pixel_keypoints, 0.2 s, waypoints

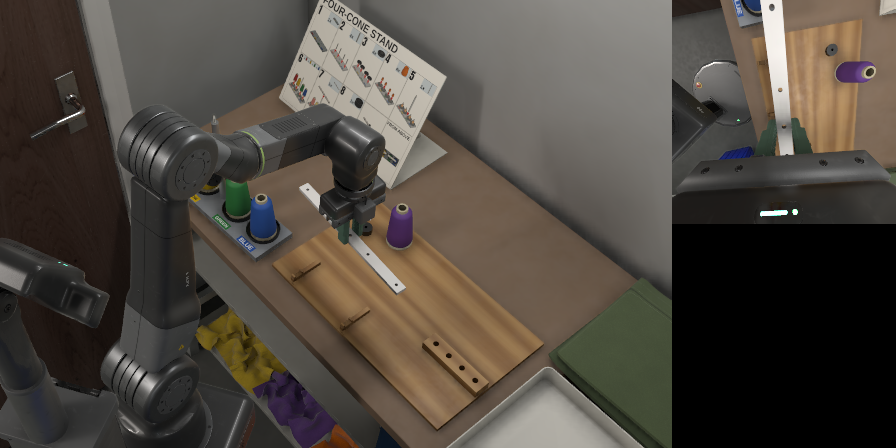R 26 16 1639, -3 62 78, 80 -45 39, 20. Base. Camera 1469, 1 -65 -76

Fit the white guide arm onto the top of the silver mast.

R497410501487482501502470500 B500500500
